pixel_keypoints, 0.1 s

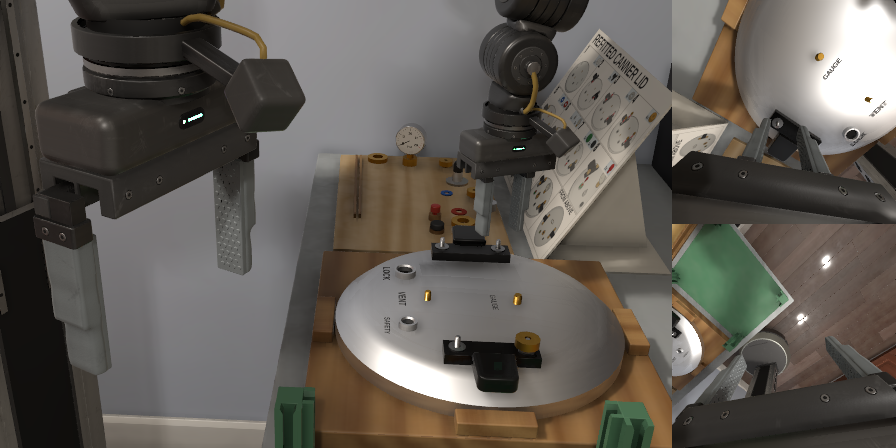R -93 39 454, -2 90 43, -50 36 -78, 110. L 206 -2 1029, -1 90 43, -94 13 -31, 37. Base. Camera 567, 2 -90 -43

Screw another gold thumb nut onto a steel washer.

R316288501402534500247687500 L662344566634476562670465565 B500500500
